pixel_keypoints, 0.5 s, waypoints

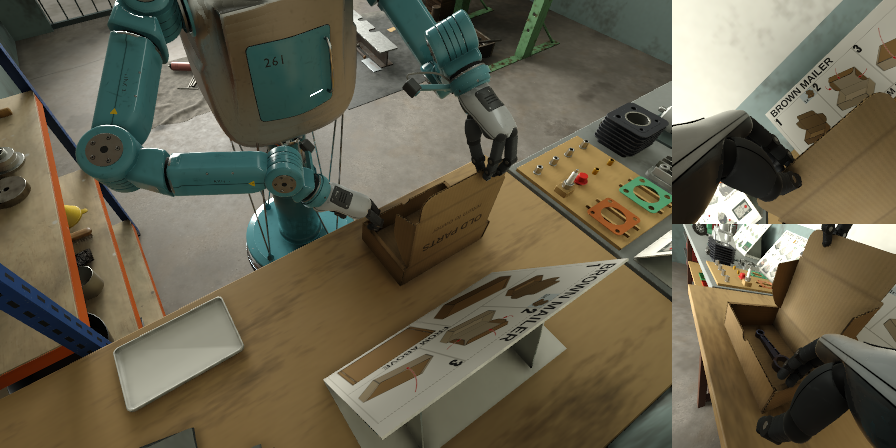R 46 -13 814, 18 35 92, 93 23 -27, 50, tips 15 14 124, 21 80 126, 5 79 124. L 260 -93 650, 18 77 61, -50 -47 73, 1, tips 15 -37 124, 21 -53 126, 4 -52 126. Base. Camera 722, -3 -61 -80

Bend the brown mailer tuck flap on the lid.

R512457504503485504537497503t500500501i500500499m500501501 L629313572640414514647415516t503474488i499517492m501510494 B500500500
